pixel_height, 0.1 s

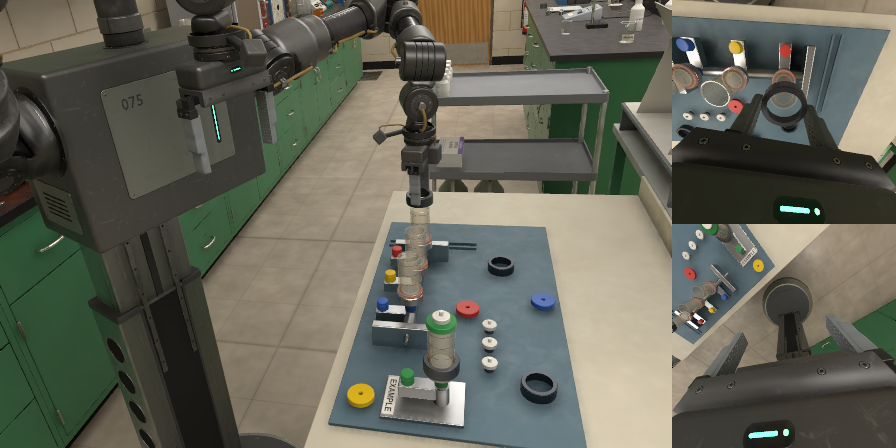R -154 242 702, 0 100 0, -62 0 -78, 110. L 141 522 1113, 0 100 0, 40 0 92, 58. Camera 738, -4 46 89, 100 9 0

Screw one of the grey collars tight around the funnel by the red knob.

R236148496500500500500 L419195208500500500489
